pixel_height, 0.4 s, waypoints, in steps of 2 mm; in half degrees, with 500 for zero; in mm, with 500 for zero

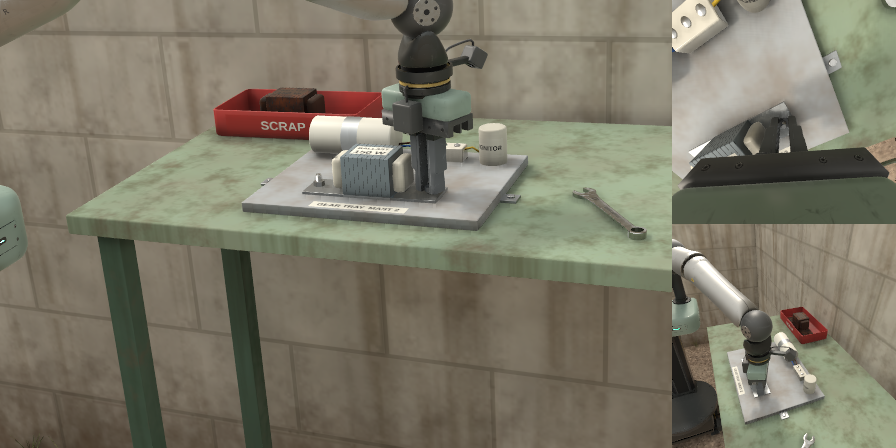R 83 475 1327, 0 100 0, 69 0 -72, 12. Camera 1388, -3 37 93, 100 8 0

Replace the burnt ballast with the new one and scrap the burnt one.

R429179458500500500515
